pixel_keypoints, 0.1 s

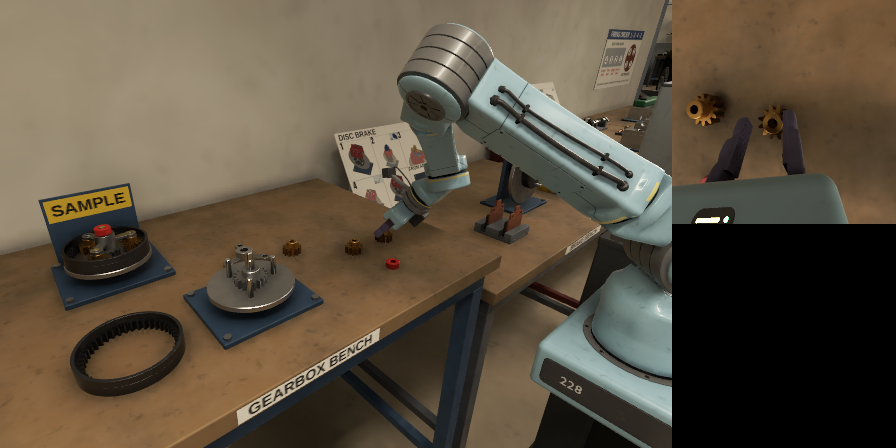R 121 3 942, -55 55 63, 53 -35 77, 38. Base. Camera 431, 1 -91 -42

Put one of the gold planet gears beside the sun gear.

R585455500548503516552498485 B500500500
